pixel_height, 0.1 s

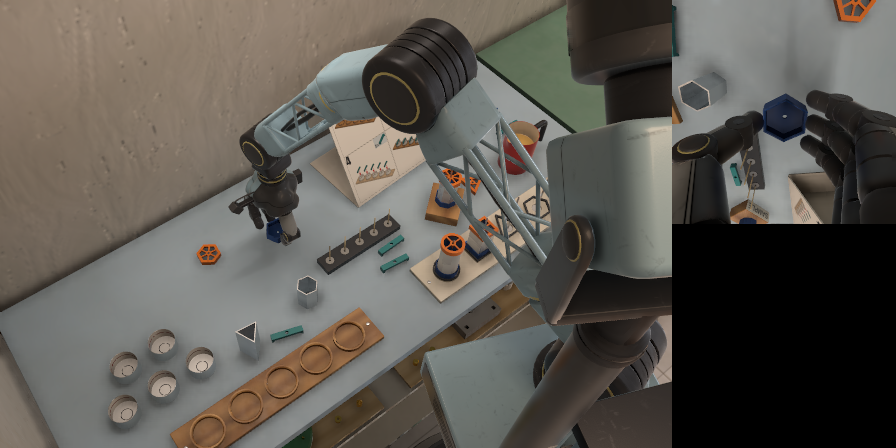R -126 1222 865, 0 100 0, -54 0 84, 47, tips 0 -35 176, 30 33 178, 0 35 178, -30 33 178. Base. Camera 1349, 0 81 58, 100 0 0

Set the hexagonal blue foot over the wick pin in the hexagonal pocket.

R303217138500499500485t500502499i500501500m500496499r500501500 B500500500
